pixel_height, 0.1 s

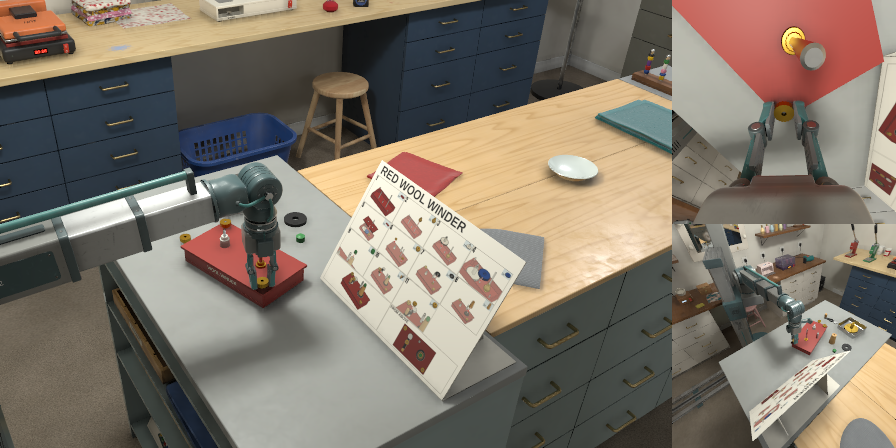R -122 918 1149, 0 100 0, 96 0 29, 24. Base. Camera 986, 2 56 83, 100 -4 0

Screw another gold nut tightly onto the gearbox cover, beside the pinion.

R261279067500578500491 B500500500
